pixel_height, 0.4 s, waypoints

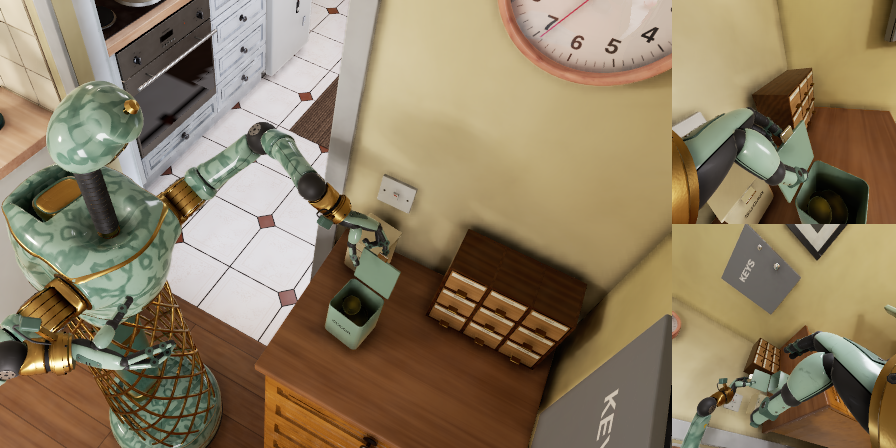R -213 815 399, 64 -5 76, 74 27 -61, 81, tips 13 -10 103, 18 89 104, 3 90 105. L 177 929 632, 24 82 -53, -95 9 -29, 32, tips 13 -9 105, 12 -70 105, 5 -36 62. Camera 1145, 9 79 61, 99 -11 0

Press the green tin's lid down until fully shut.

R146324330 L351278205500500500501t500500500i500500500m500500500
